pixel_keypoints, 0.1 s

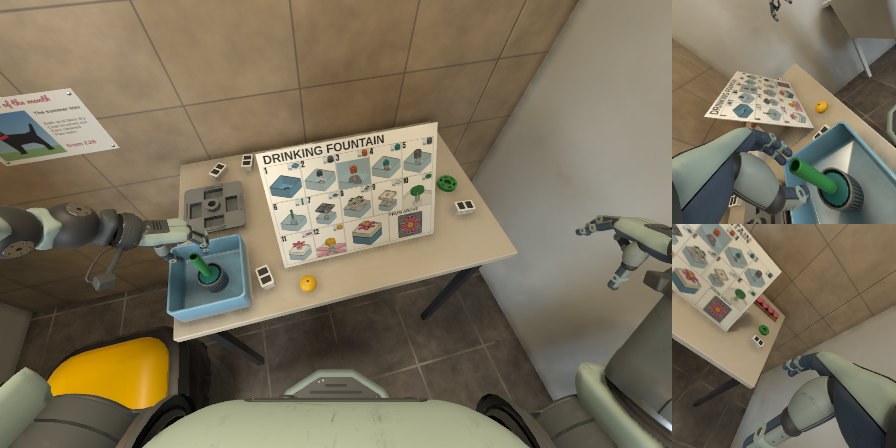R 445 54 488, 0 54 84, 0 -84 54, 81, tips 13 -11 103, 20 89 104, 5 90 105, -8 34 56. L -303 61 603, 6 53 84, -87 45 -22, 38, tips 13 -14 104, 20 -65 105, 5 -64 105, -8 -34 55. Base. Head 0 57. Camera 700, 0 -54 -84

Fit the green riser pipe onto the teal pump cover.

R828487501t500500500i500500500m500500500r500500500 L319490481339548484366529484t500500500m500500500r500500500 B500500500 E499500
